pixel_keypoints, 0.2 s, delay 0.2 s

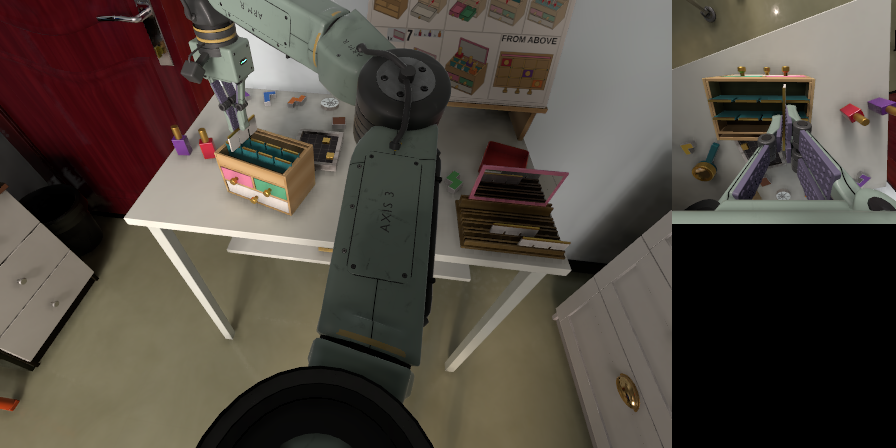R -188 -204 644, 1 64 77, -90 -32 29, 2. Base. Camera 542, 0 -64 -77

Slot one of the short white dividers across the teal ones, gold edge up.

R387256510408350509401348506 B500500500
